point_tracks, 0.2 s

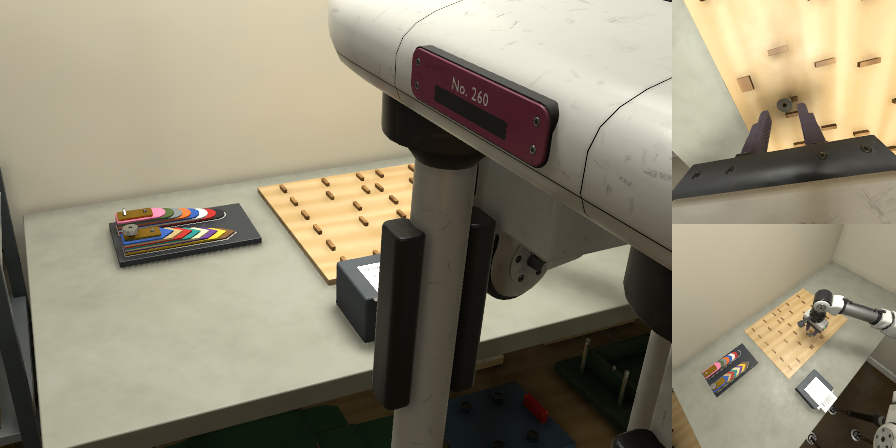R 188 -45 1298, 0 89 45, -37 -42 83, 38. Base. Camera 620, 1 -89 -45
0: (448.0, 131.8, 1.244)
1: (451.2, 203.7, 1.274)
2: (435.0, 190.8, 1.322)
base: (0.000, 0.000, 0.000)

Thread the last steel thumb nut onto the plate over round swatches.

0: (447.8, 140.2, 1.251)
1: (451.1, 211.5, 1.281)
2: (434.9, 198.4, 1.329)
